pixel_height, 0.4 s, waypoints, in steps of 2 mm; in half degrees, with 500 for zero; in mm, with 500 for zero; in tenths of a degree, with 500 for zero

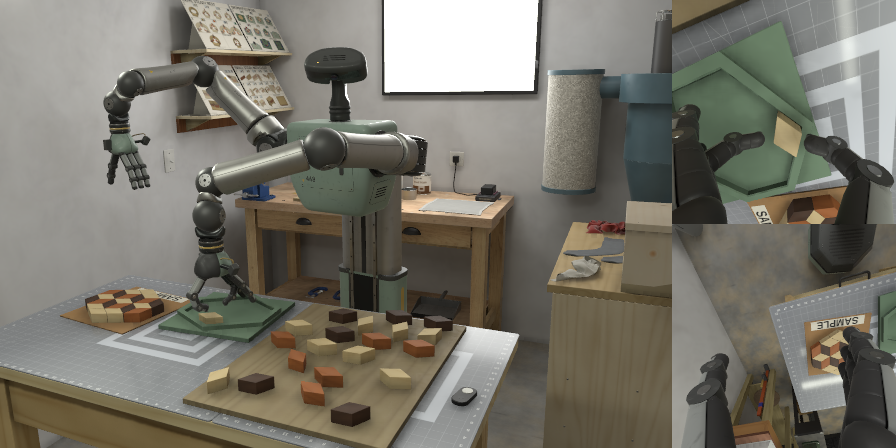R -649 297 1846, 0 100 0, 81 0 -58, 126, tips 0 -75 145, 23 74 147, 0 74 147, -23 74 147. L -308 548 1418, 1 100 -1, -74 0 -67, 40, tips 0 30 129, 23 -94 136, 0 -28 130, -23 -96 135. Base. Camera 1570, -1 23 97, 100 2 0

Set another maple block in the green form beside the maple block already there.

R125180637500500500500 L249311519500480500503t500501500i500491493m500498500r500495496 B500500500
